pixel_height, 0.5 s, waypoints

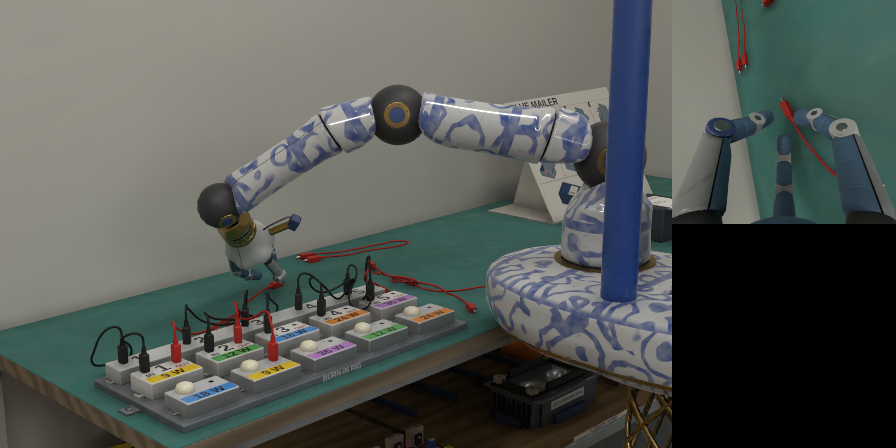R -134 551 1877, 25 65 72, -22 76 -61, 28, tips 0 -22 147, 19 11 147, -19 11 147. Base. Camera 599, 0 24 97, 100 2 0

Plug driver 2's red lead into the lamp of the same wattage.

R272274027500493500501i500500500m500500500 B500500500
